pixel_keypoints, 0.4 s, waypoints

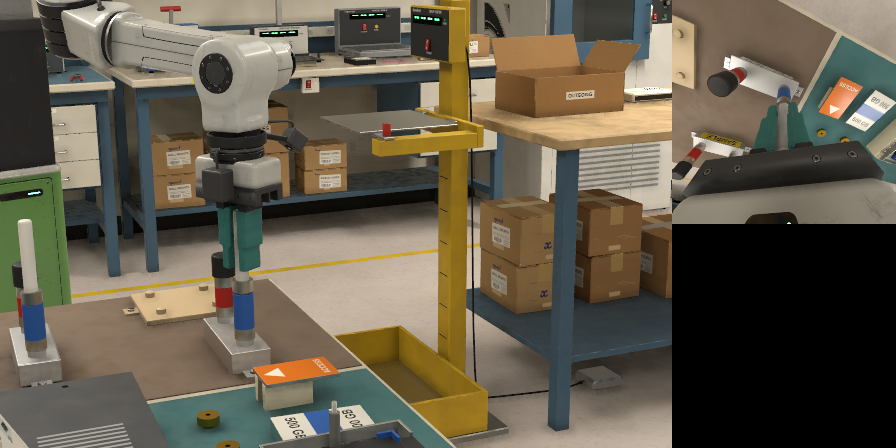R -113 40 1258, 2 97 25, 80 13 -58, 15. Base. Camera 1345, -2 -97 -25

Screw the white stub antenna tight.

R402404501407547500405554501 B500500500
